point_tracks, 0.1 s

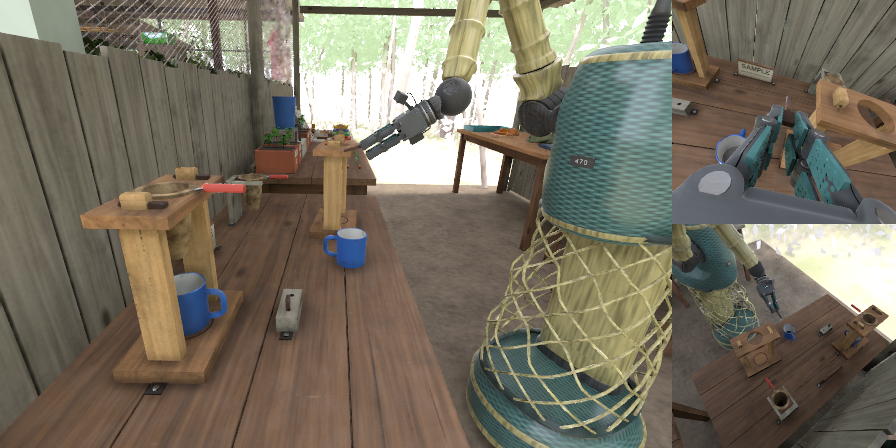R 90 -200 884, -84 47 29, 10 -38 92, 15. Base. Camera 1187, 2 -93 -36
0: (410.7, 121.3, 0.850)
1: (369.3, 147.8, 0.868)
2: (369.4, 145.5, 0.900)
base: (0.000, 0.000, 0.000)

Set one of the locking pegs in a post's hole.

0: (414.5, 122.7, 0.891)
1: (371.7, 141.0, 0.909)
2: (371.9, 139.4, 0.935)
base: (0.000, 0.000, 0.001)
